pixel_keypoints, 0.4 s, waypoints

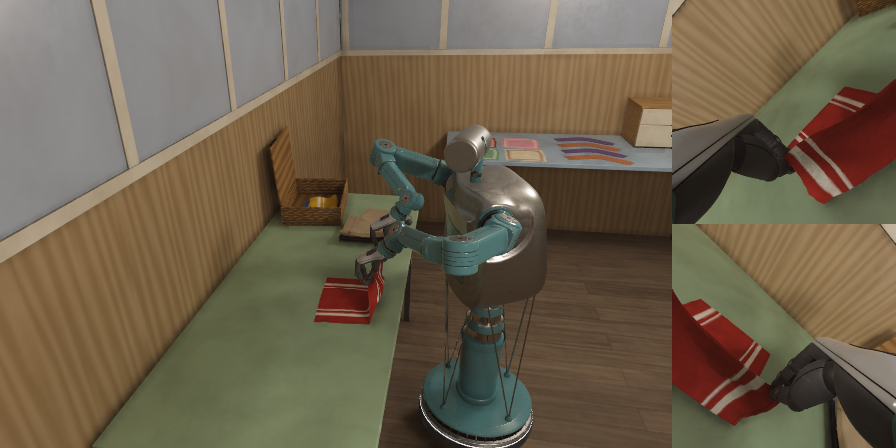R 163 84 1870, -2 90 44, -97 -12 20, 0, tips 16 39 124, 21 50 125, 4 46 125. L 104 189 1653, -1 90 44, 97 12 -21, 0, tips 13 -45 124, 22 -48 125, 7 -50 125. Base. Camera 1040, -3 -90 -43

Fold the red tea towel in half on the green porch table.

R541491502541534502536533502t505537480i497476486m502487492 L529539502530585502524584501t507464479i496525486m498513492 B500500500
